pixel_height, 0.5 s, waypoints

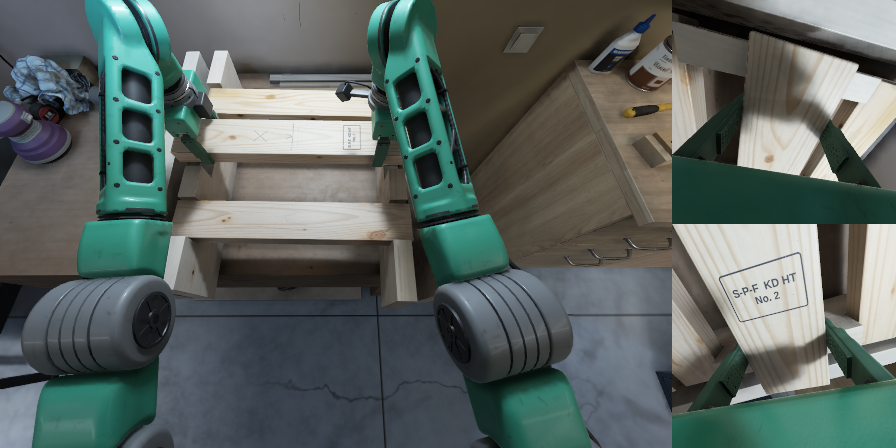R 93 475 384, 1 100 7, 1 -7 100, 89. L -283 475 390, 0 100 7, 1 -7 100, 89. Base. Camera 634, 0 93 37, 100 0 0

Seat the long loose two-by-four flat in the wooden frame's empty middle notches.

R376144153500500500490 L211142153500500500490 B500500500
